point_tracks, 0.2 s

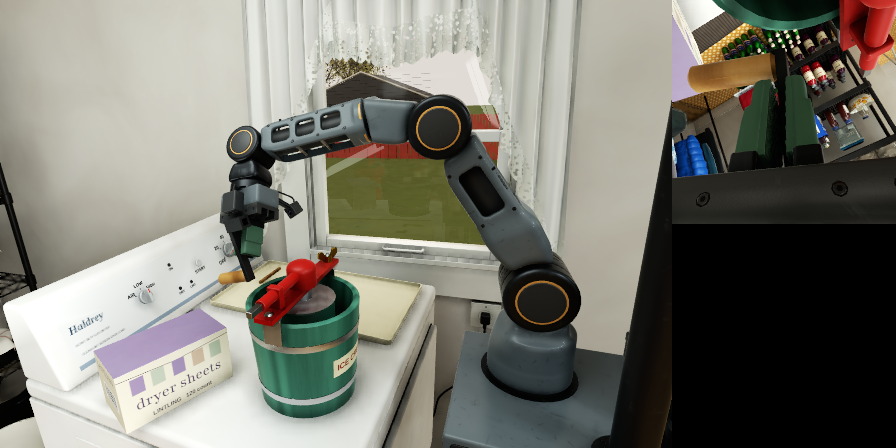R -153 44 707, 1 96 -28, 81 -18 -56, 7. Base. Camera 525, -4 -95 -31
0: (249.5, 183.6, 0.741)
1: (241.1, 249.5, 0.715)
2: (252.0, 247.3, 0.700)
base: (0.000, 0.000, 0.000)

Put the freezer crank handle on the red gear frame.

0: (230.5, 193.6, 0.693)
1: (228.3, 264.8, 0.667)
2: (239.2, 263.0, 0.662)
